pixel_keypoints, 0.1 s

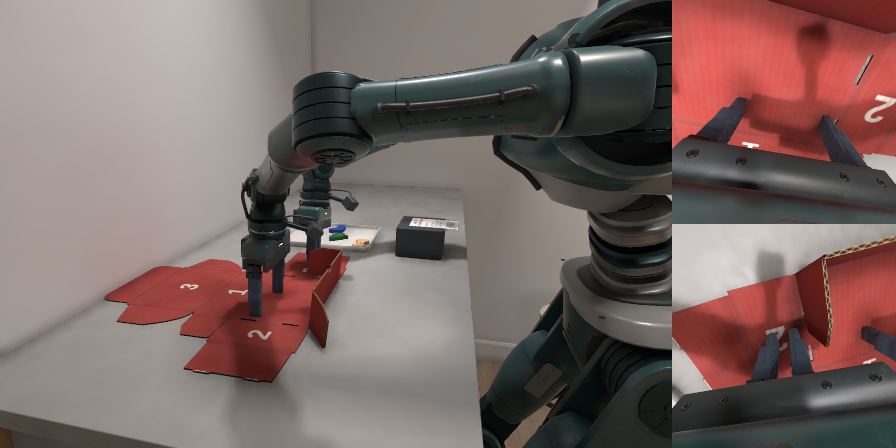R -50 82 965, -4 100 9, -23 7 -97, 15. L -126 136 815, -5 96 28, -25 26 -93, 92. Base. Camera 362, 0 -96 -27

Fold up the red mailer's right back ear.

R461467520464544539454551505 L433532504420645501445603506
